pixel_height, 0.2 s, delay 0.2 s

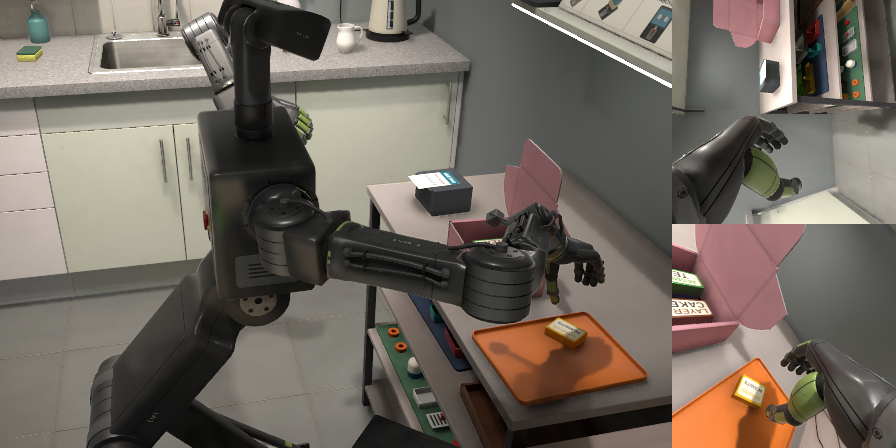R 448 766 1132, 21 98 2, 77 -18 61, 62, tips 14 9 125, 21 85 126, 4 86 125, -12 86 122, -27 88 109. L -105 789 1900, 33 78 53, -85 0 52, 54, tips 15 -12 125, 21 -81 126, 5 -81 125, -12 -82 122, -28 -84 109. Base. Camera 897, 1 49 87, 100 -2 0

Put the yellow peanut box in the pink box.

R568299090460499479500t500500500i500500500m500500500r500500500l500500500 L293136108t500500500i500500500l500500500 B500500500
